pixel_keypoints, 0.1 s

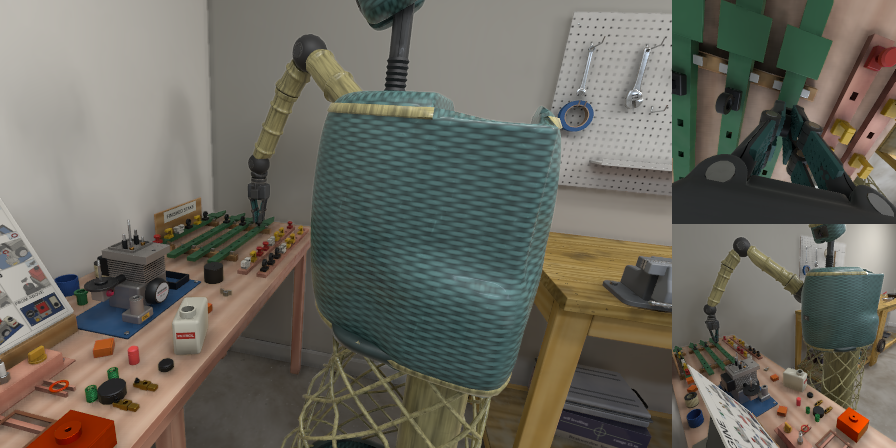R -331 -29 1529, -7 95 30, 98 13 -17, 9. Base. Camera 529, 7 -95 -29

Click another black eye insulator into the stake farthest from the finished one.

R423449500420489500425489501 B500500500
